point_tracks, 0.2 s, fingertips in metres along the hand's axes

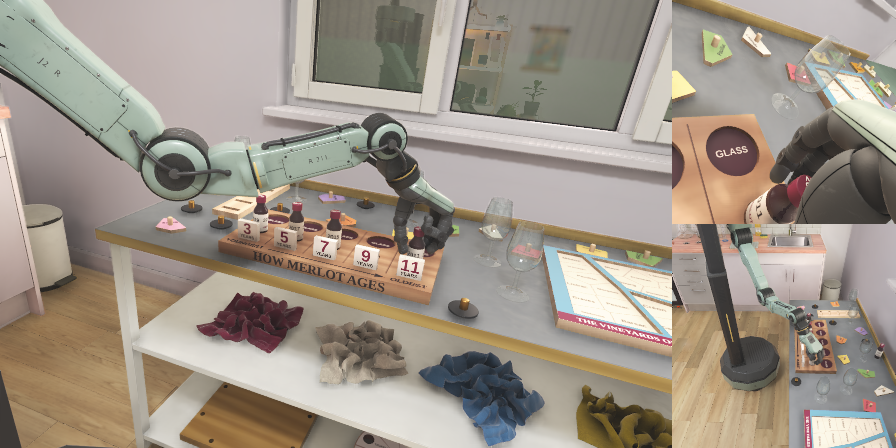R 169 44 882, -9 92 39, 93 -6 35, 40, tips 19 25 148, 31 84 150, 8 85 149, -14 51 71. Base. Camera 436, 8 -92 -38
0: (425.6, 189.4, 0.836)
1: (403.3, 245.0, 0.872)
2: (428.2, 242.6, 0.893)
3 thumb: (0.019, 0.025, 0.148)
4 index: (0.031, 0.084, 0.150)
5 middle: (0.008, 0.085, 0.149)
6 ring: (-0.014, 0.051, 0.071)
base: (0.000, 0.000, 0.000)

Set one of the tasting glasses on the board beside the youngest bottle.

0: (425.8, 189.0, 0.835)
1: (403.4, 244.6, 0.871)
2: (428.6, 242.3, 0.893)
3 thumb: (0.019, 0.026, 0.148)
4 index: (0.030, 0.087, 0.150)
5 middle: (0.008, 0.087, 0.149)
6 ring: (-0.014, 0.050, 0.077)
